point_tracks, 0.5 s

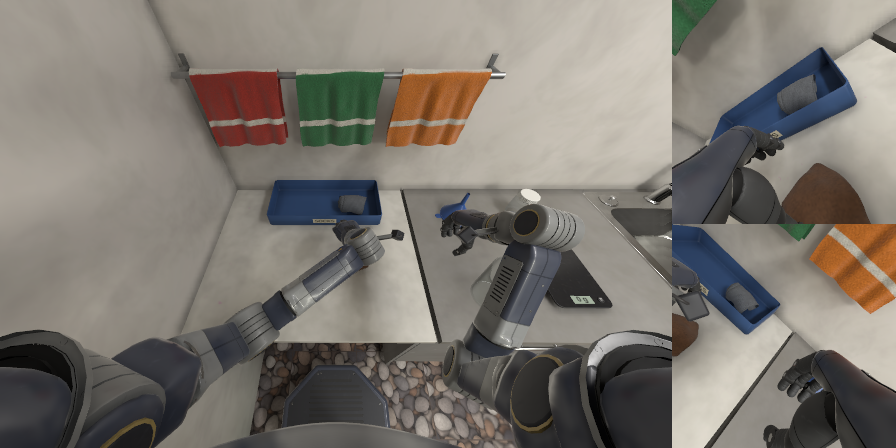R 305 47 591, 0 62 79, -14 -78 61, 43, tips 15 18 124, 21 75 125, 4 76 125, -13 76 122, -28 78 109. L 48 64 741, -3 53 84, 25 82 -51, 96, tips 15 11 123, 21 -104 125, 4 -105 125, -13 -106 121, -28 -102 103. Base. Head 0 52. Camera 985, 0 -62 -79
0: (472.5, 210.9, 0.496)
1: (456.1, 251.1, 0.571)
2: (445.3, 231.5, 0.610)
3: (0.015, 0.018, 0.124)
4: (0.021, 0.075, 0.125)
5: (0.004, 0.076, 0.125)
6: (-0.013, 0.076, 0.122)
7: (-0.028, 0.078, 0.109)
10: (353.0, 223.1, 0.640)
11: (354.6, 258.3, 0.712)
12: (344.8, 227.9, 0.771)
13: (0.015, 0.011, 0.123)
14: (0.021, -0.104, 0.125)
15: (0.004, -0.105, 0.125)
16: (-0.013, -0.106, 0.121)
17: (-0.028, -0.102, 0.103)
base: (0.000, 0.000, 0.000)
head: (0.001, 0.906)

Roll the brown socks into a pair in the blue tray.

0: (472.5, 210.9, 0.496)
1: (456.2, 251.1, 0.572)
2: (445.4, 231.5, 0.610)
10: (354.7, 228.4, 0.644)
11: (358.3, 263.4, 0.713)
12: (344.6, 234.2, 0.773)
13: (0.015, 0.012, 0.123)
14: (0.021, -0.105, 0.125)
15: (0.004, -0.106, 0.125)
16: (-0.013, -0.107, 0.121)
17: (-0.028, -0.104, 0.103)
